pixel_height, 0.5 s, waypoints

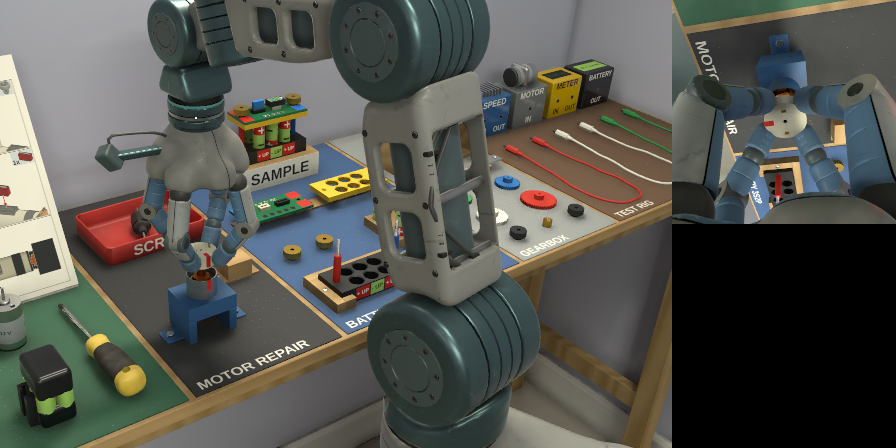R -131 529 857, 0 100 0, 28 0 96, 29, tips 0 -23 156, 24 0 157, 0 25 157, -23 0 157. Base. Camera 639, 2 49 87, 100 -5 0

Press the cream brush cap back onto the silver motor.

R200257098500500500485t500530481i455500465m500454465r546500464
